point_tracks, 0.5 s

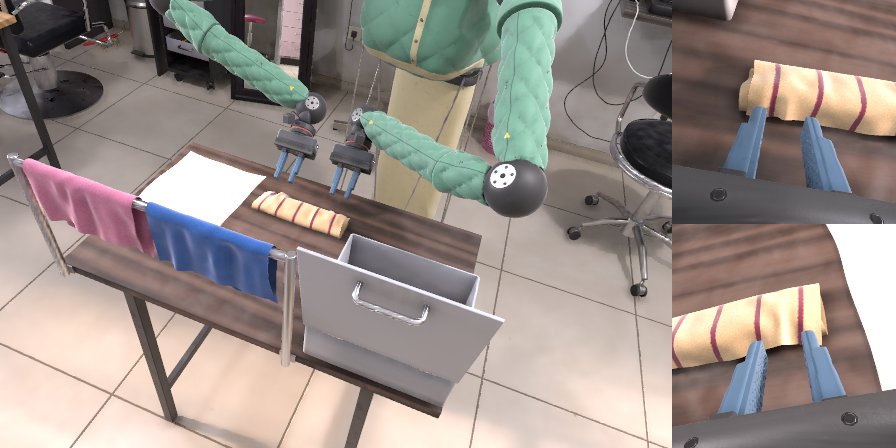R -139 -129 1319, -34 93 -17, -93 -31 19, 30. L 12 -84 1289, -34 93 -13, -92 -30 24, 30. Camera 1653, 10 -72 -69
0: (299.2, 135.8, 1.339)
1: (292.1, 178.2, 1.314)
2: (275.2, 172.8, 1.324)
10: (354.7, 150.1, 1.305)
11: (330.7, 188.7, 1.295)
12: (348.3, 194.1, 1.283)

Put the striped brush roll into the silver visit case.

0: (293.3, 121.4, 1.296)
1: (288.4, 167.2, 1.297)
2: (271.3, 161.8, 1.306)
10: (353.3, 137.9, 1.258)
11: (330.7, 179.6, 1.279)
12: (347.4, 185.1, 1.259)
